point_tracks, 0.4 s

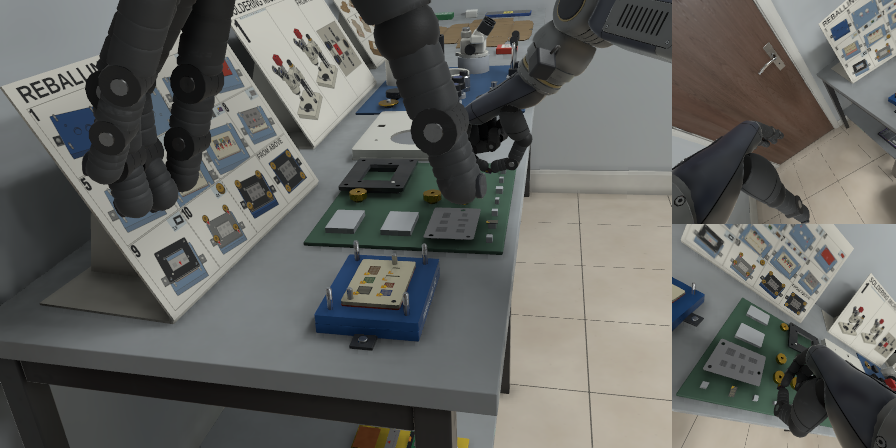R 206 -69 913, 7 90 42, -86 -16 49, 0, tips 17 37 107, 19 54 108, 6 45 65, -10 42 58, -22 41 52. L -12 -21 263, 10 91 41, 95 3 -30, 96, tips 15 12 123, 21 -106 124, 4 -106 125, -13 -107 122, -28 -104 102. Base. Camera 390, -9 -91 -41
0: (490.2, 83.4, 0.862)
1: (495.4, 172.8, 0.908)
2: (481.0, 170.9, 0.918)
3: (0.017, 0.037, 0.107)
4: (0.019, 0.054, 0.108)
5: (0.006, 0.045, 0.065)
6: (-0.010, 0.042, 0.058)
7: (-0.022, 0.041, 0.052)
10: (260.7, -190.2, 0.214)
11: (455.6, 170.4, 0.245)
12: (172.1, 167.6, 0.280)
13: (0.015, 0.012, 0.123)
14: (0.021, -0.106, 0.124)
15: (0.004, -0.106, 0.125)
16: (-0.013, -0.107, 0.122)
17: (-0.028, -0.104, 0.102)
base: (0.000, 0.000, 0.000)

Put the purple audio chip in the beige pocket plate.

0: (448.3, 100.1, 0.784)
1: (456.9, 196.7, 0.830)
2: (440.9, 195.1, 0.838)
3: (0.018, 0.041, 0.104)
4: (0.020, 0.051, 0.106)
6: (-0.011, 0.042, 0.058)
7: (-0.021, 0.041, 0.052)
10: (260.1, -190.2, 0.213)
11: (455.3, 171.5, 0.245)
12: (171.2, 168.1, 0.279)
